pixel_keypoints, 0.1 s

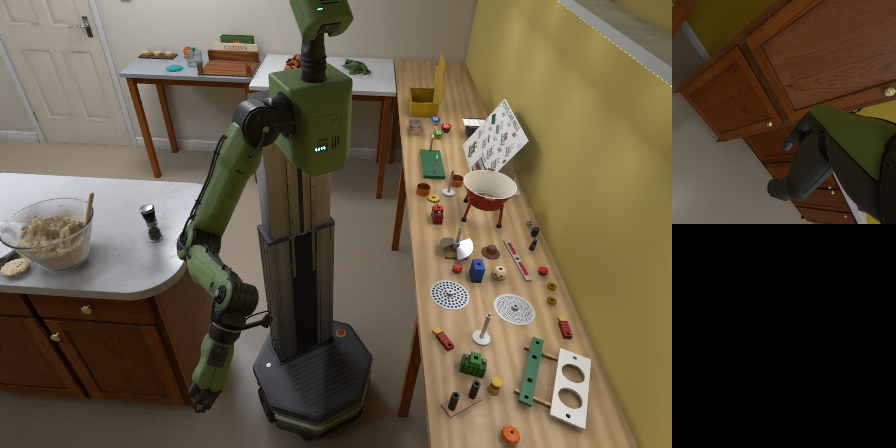R -278 357 933, -47 69 55, 1 63 -77, 29, tips 15 17 124, 15 77 125, 6 44 74, -10 40 66. Base. Camera 1116, 2 -78 -63

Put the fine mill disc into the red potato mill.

R388708500372733503366770497t499500500i500500500m500500499r500500501 B502500564
